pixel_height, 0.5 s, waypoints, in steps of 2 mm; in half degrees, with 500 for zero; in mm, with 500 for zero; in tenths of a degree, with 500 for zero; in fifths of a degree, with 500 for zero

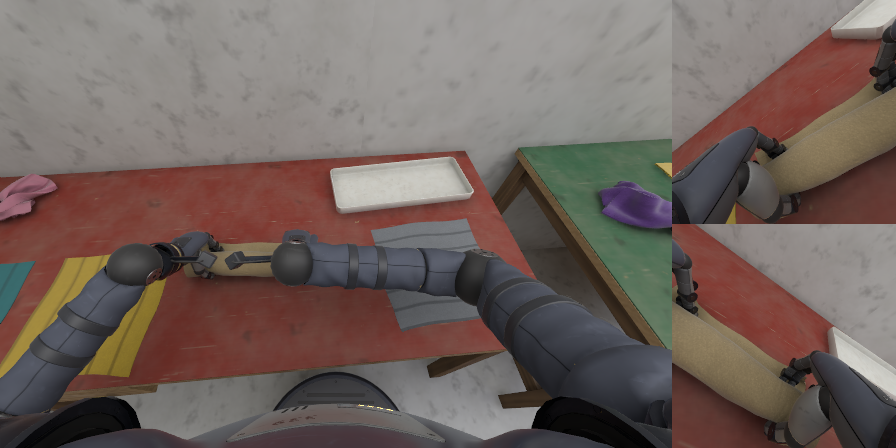R -102 585 308, -7 100 0, -4 0 100, 45, tips 15 11 124, 24 72 125, 6 71 125, -10 41 57, -22 41 52. L -296 586 304, 7 100 0, 3 0 -100, 49, tips 14 -17 124, 22 -86 129, 6 -77 126, -10 -42 57, -22 -41 52. Base. Head 0 54. Camera 1407, 0 81 58, 100 0 0

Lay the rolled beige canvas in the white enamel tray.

R292256422500500500485t501526496i499487497m499486495r499501499l500501499 L209258422500499500485t503479496i500496499m499518495r500499499l500500500 E499500
